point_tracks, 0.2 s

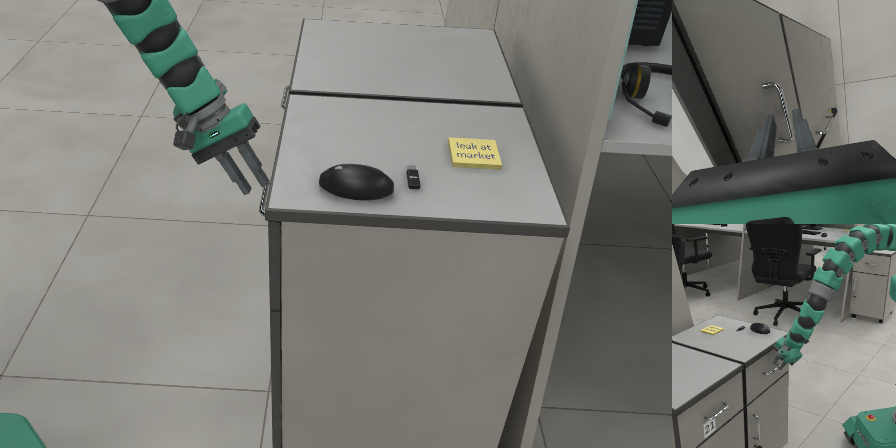R -137 -69 1140, 48 78 40, -87 36 33, 24. Camera 1263, 4 -79 -61
0: (212.6, 120.4, 1.092)
1: (263.3, 176.2, 1.132)
2: (241.3, 186.3, 1.147)

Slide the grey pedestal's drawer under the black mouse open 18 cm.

0: (213.5, 121.5, 1.093)
1: (264.2, 177.1, 1.134)
2: (242.2, 187.4, 1.147)
